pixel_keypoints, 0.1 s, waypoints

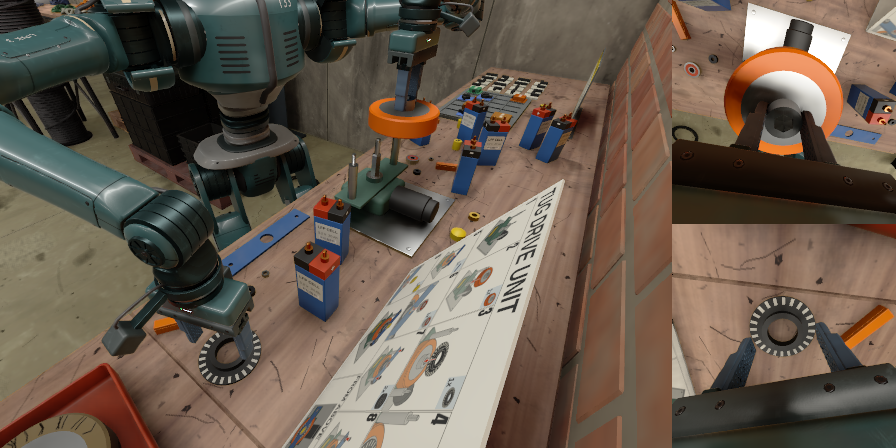R -165 165 437, -1 77 64, -96 -19 21, 72. L 139 -243 609, -1 77 64, -58 51 -63, 39. Base. Camera 1315, 1 -77 -64

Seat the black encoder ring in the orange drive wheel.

R366587516418680513362655514 L558221538542326543557319524 B499500500
